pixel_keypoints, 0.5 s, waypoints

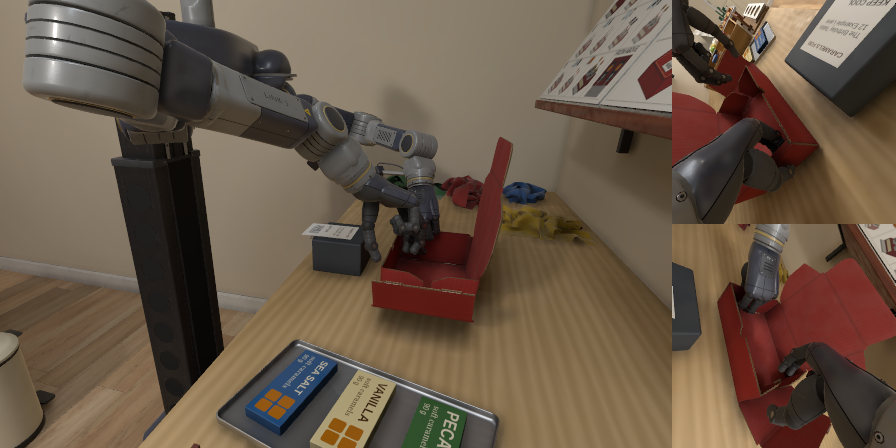R 100 44 638, 14 98 15, 91 -18 37, 52, tips 15 12 124, 24 77 125, 6 81 125, -10 40 66, -21 39 60. L 194 54 855, 26 89 37, 33 -44 84, 5, tips 16 -36 124, 24 -56 124, 7 -56 124, -11 -44 56, -22 -41 51. Base. Camera 378, -1 -94 -34

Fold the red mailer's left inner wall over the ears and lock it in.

R567443463577554461588539477t500512500i500489500m500486500r500500500l500500500 L573463501583532498582538504t500485495i498509496m500501500r500500500l500500502 B500500500
